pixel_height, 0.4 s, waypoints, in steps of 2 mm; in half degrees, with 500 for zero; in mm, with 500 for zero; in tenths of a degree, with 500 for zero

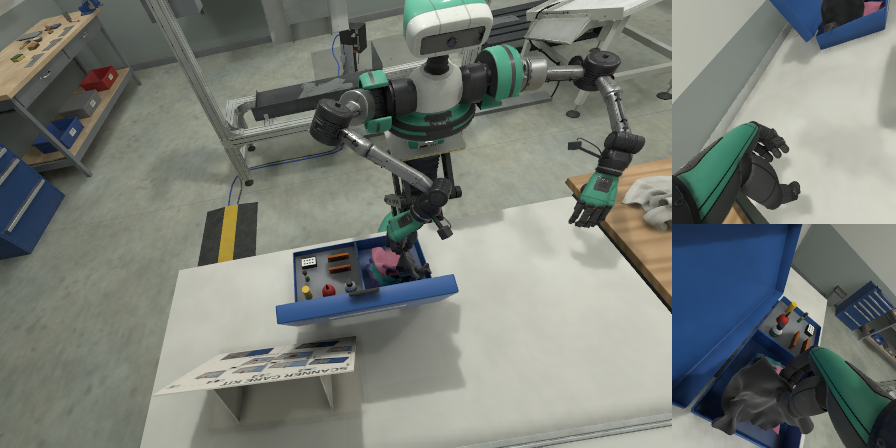R 88 779 494, 9 100 0, -99 9 -11, 0, tips 16 43 122, 21 57 124, 4 57 124, -12 55 122, -28 56 109. L 617 816 595, 0 100 0, 54 0 84, 44, tips 15 -17 124, 21 -76 126, 4 -76 125, -13 -77 122, -27 -79 109. Base. Camera 1781, -11 78 61, 99 14 0

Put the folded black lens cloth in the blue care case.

R390256486501500492500t500508497i499495498m500499500r500501500l500500500 L575213483500500500499t500500500i500500500m500500500r500500500l500500500 B500500500
